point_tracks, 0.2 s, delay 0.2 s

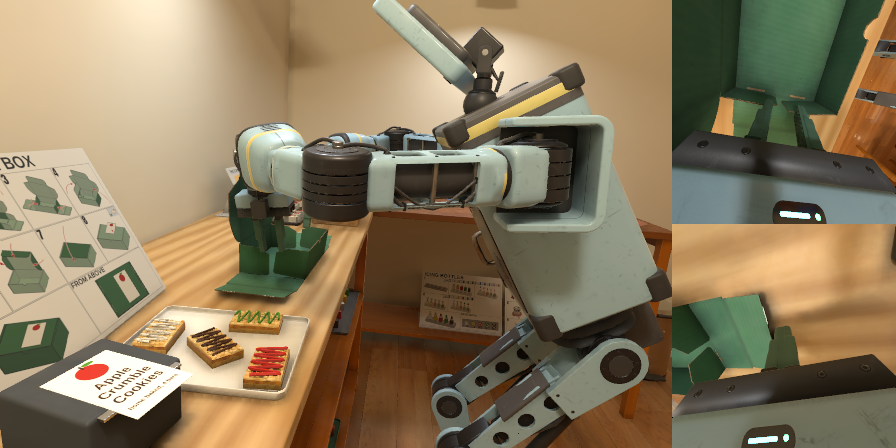R -88 1 1317, -14 99 2, 13 -1 99, 0. L -136 45 931, 9 93 36, 98 -2 -19, 31. Base. Camera 326, 5 -98 -22
0: (311.4, 183.9, 1.315)
1: (305.1, 223.3, 1.307)
2: (306.4, 223.2, 1.327)
10: (262.7, 190.7, 0.888)
11: (282.7, 244.1, 0.927)
12: (259.9, 244.4, 0.936)
base: (0.000, 0.000, 0.000)

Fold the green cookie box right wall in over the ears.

0: (310.8, 187.5, 1.313)
1: (304.5, 226.9, 1.306)
2: (305.8, 226.8, 1.326)
10: (263.2, 193.0, 0.889)
11: (281.4, 246.5, 0.929)
12: (260.0, 246.4, 0.937)
